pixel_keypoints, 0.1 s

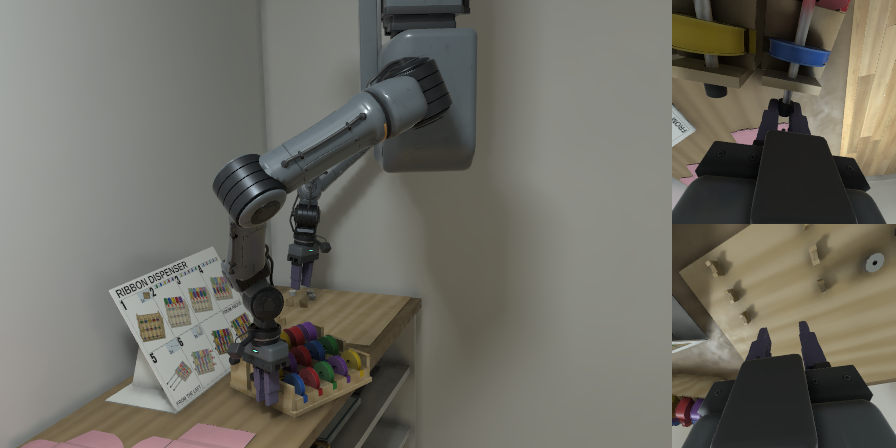R -105 178 2002, -10 98 19, 54 -10 83, 42. L -143 358 1392, 2 98 20, 71 12 -69, 19. Base. Camera 677, -3 -98 -20

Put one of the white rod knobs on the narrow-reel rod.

R471526526462586527475581525 L429673501435756506429752497 B500500500
